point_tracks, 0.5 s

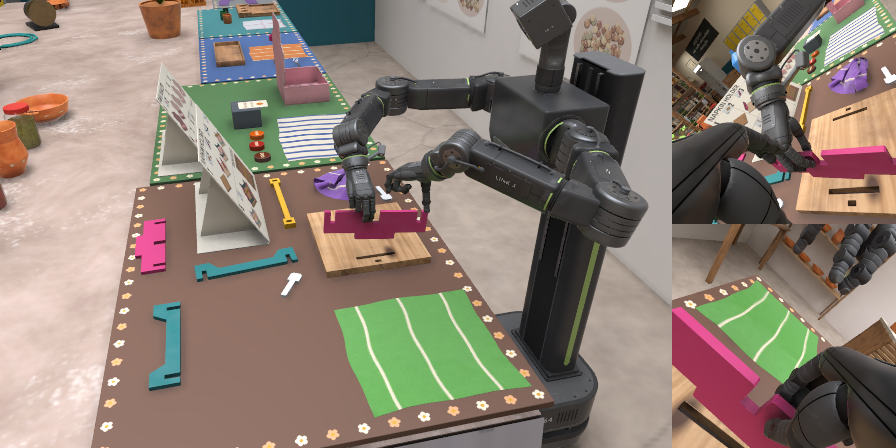R 75 -19 1401, 4 88 48, 20 46 -86, 5, tips 13 30 104, 19 49 105, 4 47 105, -9 36 47, -18 35 43. L 161 -58 1276, -11 78 62, 73 49 -48, 81, tips 13 11 103, 20 -89 104, 5 -90 105, -9 -33 56, -18 -33 50. Base. Camera 851, -2 -85 -52
0: (364.8, 170.0, 1.344)
1: (364.4, 213.0, 1.412)
2: (366.9, 217.6, 1.390)
3: (0.013, 0.030, 0.104)
4: (0.019, 0.049, 0.105)
5: (0.004, 0.047, 0.105)
6: (-0.009, 0.036, 0.047)
7: (-0.018, 0.035, 0.043)
10: (418.2, 150.8, 1.202)
11: (425.6, 207.7, 1.252)
12: (390.0, 186.5, 1.301)
13: (0.013, 0.011, 0.103)
14: (0.020, -0.089, 0.104)
15: (0.005, -0.090, 0.105)
16: (-0.009, -0.033, 0.056)
17: (-0.018, -0.033, 0.050)
base: (0.000, 0.000, 0.000)

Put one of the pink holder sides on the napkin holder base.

0: (365.6, 186.8, 1.352)
1: (364.4, 227.9, 1.423)
2: (366.4, 232.1, 1.406)
3: (0.014, 0.045, 0.099)
4: (0.018, 0.042, 0.103)
5: (0.004, 0.039, 0.101)
6: (-0.009, 0.035, 0.047)
10: (418.1, 150.6, 1.202)
11: (425.5, 207.5, 1.252)
12: (390.1, 186.7, 1.300)
13: (0.012, 0.011, 0.103)
14: (0.020, -0.090, 0.104)
